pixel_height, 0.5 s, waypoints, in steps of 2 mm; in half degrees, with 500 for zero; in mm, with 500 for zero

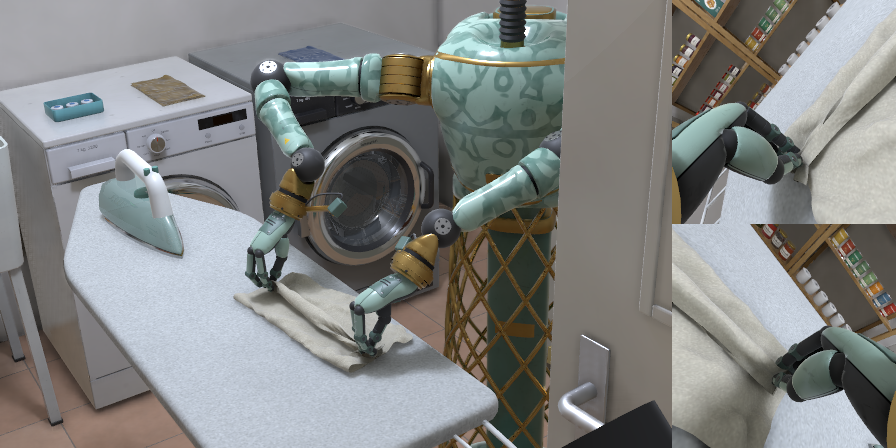R -147 740 1366, 0 100 0, -79 0 -61, 0, tips 12 41 101, 19 46 105, 4 47 103. L 2 741 1158, -16 98 -13, 83 20 53, 0, tips 15 -32 103, 18 -42 105, 4 -34 103. Camera 1642, -2 42 91, 100 6 0

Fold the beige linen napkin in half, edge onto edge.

R264269465497500503500t504522487i497479489m500494497 L361332464488500514500t502475487i497521489m501507495
